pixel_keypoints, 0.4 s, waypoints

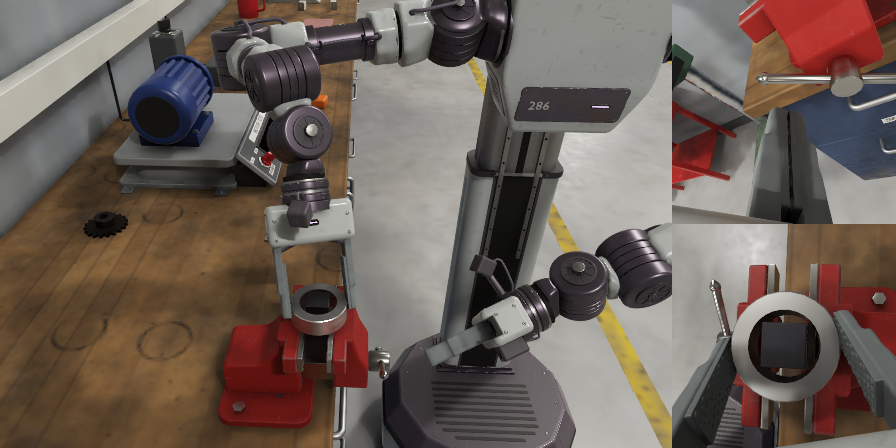R -23 110 709, 11 99 5, -98 12 -18, 75. L 116 182 709, -90 44 1, 14 26 96, 0. Camera 1499, 0 -83 -56

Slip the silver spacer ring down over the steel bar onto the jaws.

R472495508511621505453635509 L667644500586703503586702497
